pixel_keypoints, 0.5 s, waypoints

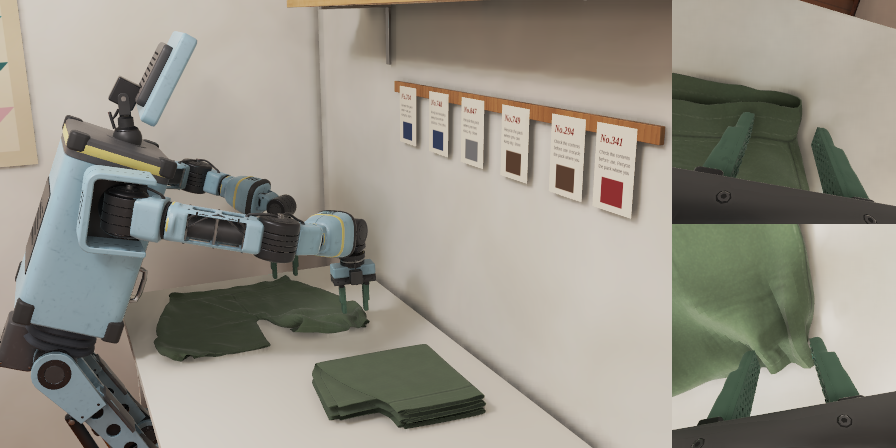R 50 219 2068, 6 96 27, 97 -12 19, 48. L -157 151 2418, 3 96 27, 93 -13 34, 55. Base. Camera 1589, -3 -96 -26

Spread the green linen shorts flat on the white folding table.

R514569503504635503529630503 L447516500
